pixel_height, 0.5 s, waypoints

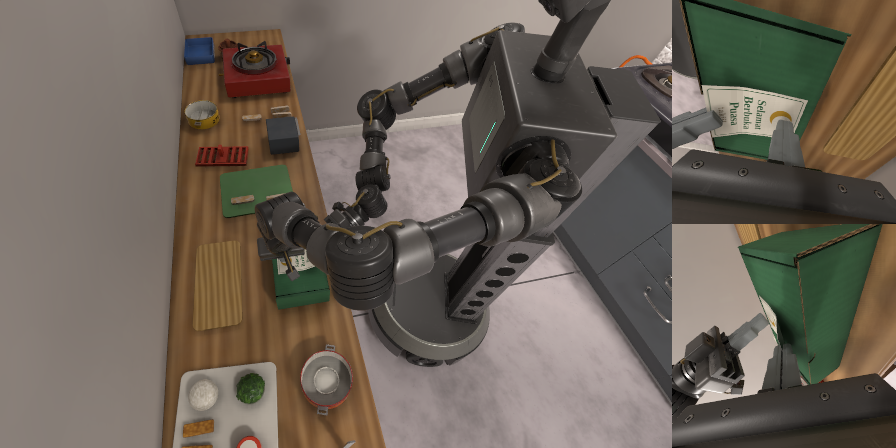R -24 835 498, -73 38 -57, 41 91 8, 0. L -113 837 478, -5 97 24, -98 0 -19, 0. Base. Camera 931, 3 82 58, 100 -4 0

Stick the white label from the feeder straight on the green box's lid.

R316251095500500500517 L283258084499500500500 B500500500
